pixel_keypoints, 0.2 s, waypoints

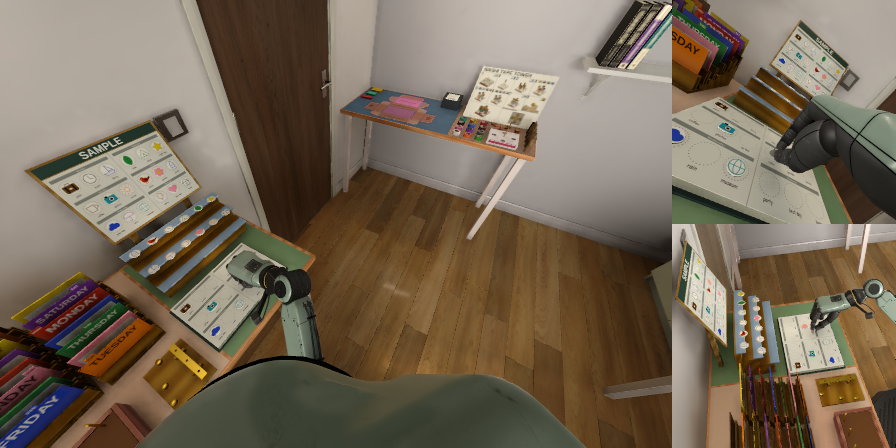R -300 172 735, -41 42 81, -73 -68 -2, 0, tips 19 48 148, 22 64 150, 8 53 76, -14 51 68. Base. Camera 722, 0 -67 -75

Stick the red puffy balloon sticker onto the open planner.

R409566503409587502402577503t501506498i501494498m500499500r500500500 B500500500
